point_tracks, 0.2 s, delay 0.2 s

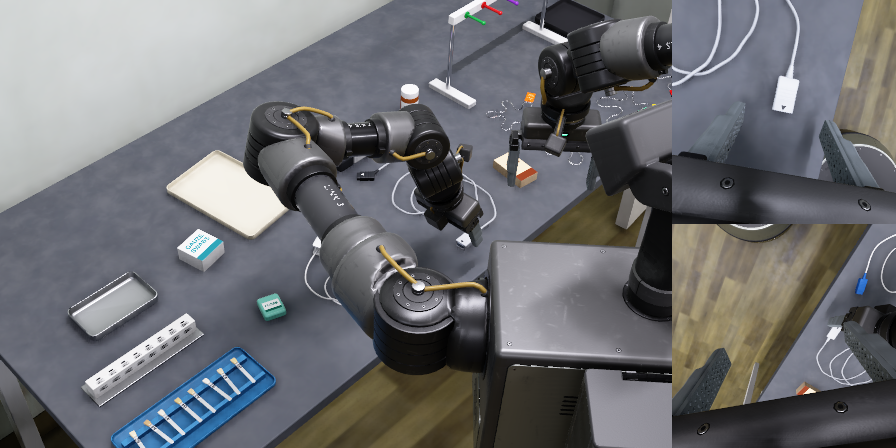R 333 -70 1474, 2 72 69, -100 -5 7, 110. L 220 7 1715, 29 46 84, 72 48 -51, 73. Camera 1262, -1 -72 -70
0: (561.9, 115.9, 1.390)
1: (592.9, 179.7, 1.469)
2: (507.8, 175.9, 1.478)
10: (444.3, 195.1, 1.614)
11: (477.9, 239.7, 1.692)
12: (437.5, 214.9, 1.739)

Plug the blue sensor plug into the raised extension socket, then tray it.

0: (561.7, 115.9, 1.390)
1: (592.8, 179.7, 1.469)
2: (507.7, 175.9, 1.478)
10: (448.7, 205.9, 1.646)
11: (475.3, 245.3, 1.731)
12: (447.5, 228.1, 1.764)
